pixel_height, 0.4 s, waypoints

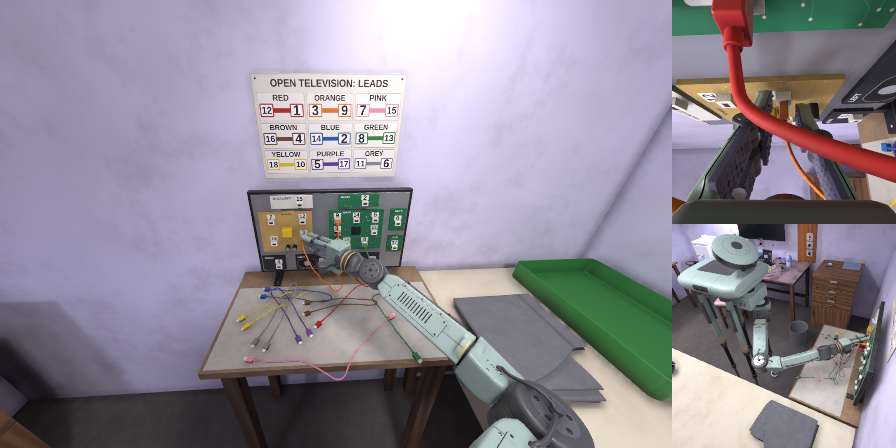R -85 382 622, -76 0 66, -2 100 -3, 21. Base. Head -3 27. Camera 567, 0 45 89, 100 0 0

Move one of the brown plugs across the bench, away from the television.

R310242185500500500525 B500500500
